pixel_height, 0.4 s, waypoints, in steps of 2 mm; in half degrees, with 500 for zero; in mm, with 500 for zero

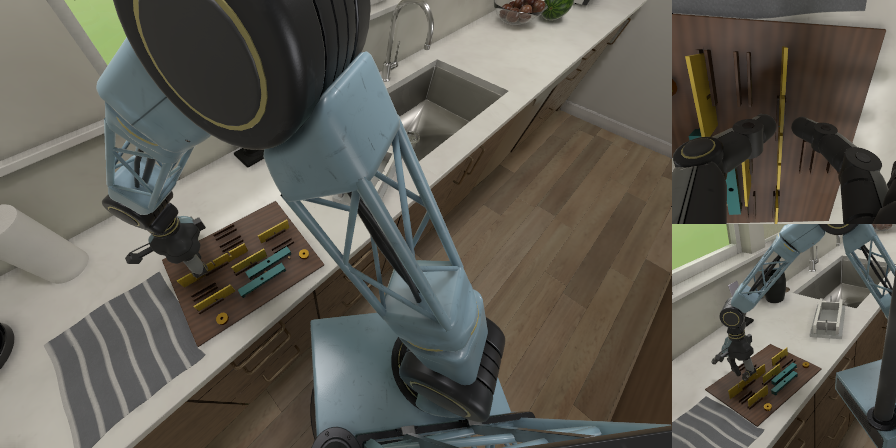R -370 674 331, -4 100 4, -59 -5 81, 15, tips 0 -20 176, 30 125 157, 0 18 178, -30 125 157. Camera 1676, 0 83 56, 100 0 0

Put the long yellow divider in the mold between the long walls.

R202265484500500500501t500500500i500500500m500500500r500500501
